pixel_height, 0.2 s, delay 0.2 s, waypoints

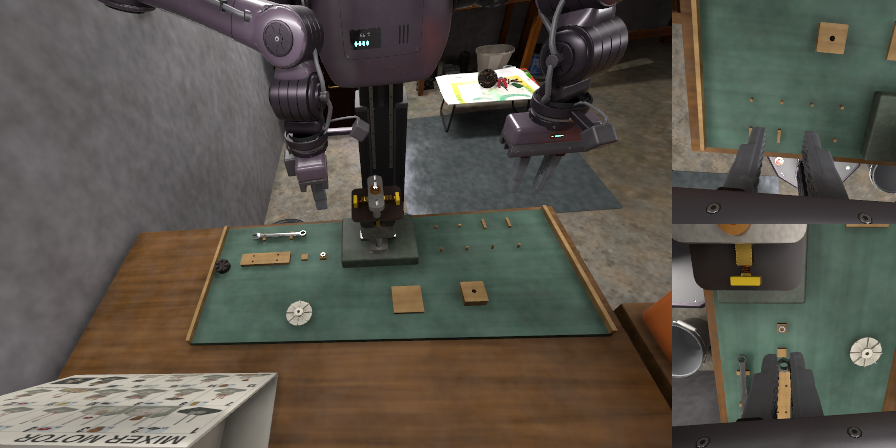R -83 424 451, 0 100 -1, 6 -1 -100, 9. L 272 393 413, 0 100 0, -100 0 3, 30. Base. Camera 623, -9 74 67, 99 13 0

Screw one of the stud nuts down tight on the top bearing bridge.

R353189222501434501498 L526182230500500500500 B500500500
